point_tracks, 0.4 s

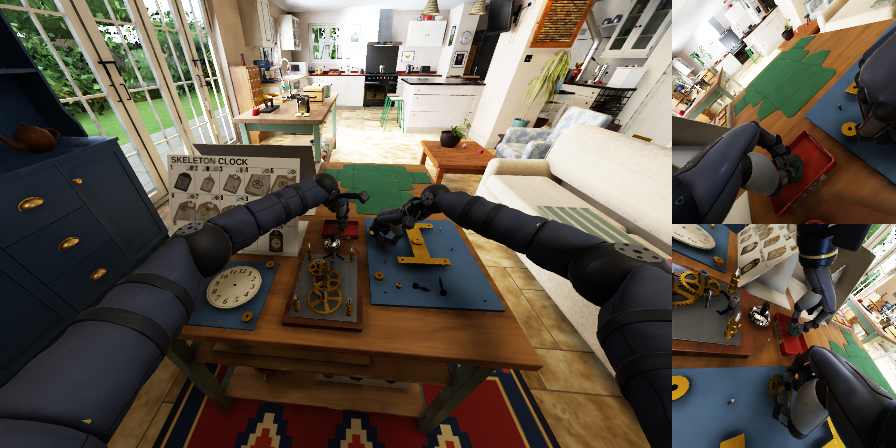R 150 55 713, -3 78 62, -77 -41 49, 1, tips 18 34 106, 18 58 107, 6 43 71, -9 40 63, -21 39 56. L 19 -9 772, 3 76 65, -29 63 -72, 5, tips 15 -36 124, 24 -55 125, 7 -56 125, -10 -43 56, -22 -42 51. Base. Camera 509, 0 -80 -60
0: (388.9, 209.1, 0.638)
1: (385.2, 241.7, 0.707)
2: (379.3, 238.7, 0.718)
3: (0.018, 0.034, 0.106)
4: (0.018, 0.058, 0.107)
5: (0.006, 0.043, 0.071)
6: (-0.009, 0.040, 0.063)
7: (-0.021, 0.039, 0.056)
10: (340.2, 190.6, 0.694)
11: (339.6, 222.5, 0.763)
12: (341.6, 218.2, 0.781)
13: (0.015, -0.036, 0.124)
14: (0.024, -0.055, 0.125)
15: (0.007, -0.056, 0.125)
16: (-0.010, -0.043, 0.056)
17: (-0.022, -0.042, 0.051)
base: (0.000, 0.000, 0.000)

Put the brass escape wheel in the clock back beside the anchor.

0: (391.3, 198.0, 0.616)
1: (387.0, 232.7, 0.685)
2: (381.3, 229.9, 0.695)
3: (0.018, 0.042, 0.102)
4: (0.020, 0.049, 0.103)
5: (0.007, 0.043, 0.066)
6: (-0.010, 0.040, 0.059)
7: (-0.021, 0.039, 0.053)
10: (340.4, 193.2, 0.700)
11: (339.9, 224.2, 0.771)
12: (341.5, 220.6, 0.786)
13: (0.015, -0.042, 0.122)
14: (0.023, -0.052, 0.124)
15: (0.006, -0.052, 0.123)
16: (-0.011, -0.042, 0.056)
17: (-0.022, -0.042, 0.050)
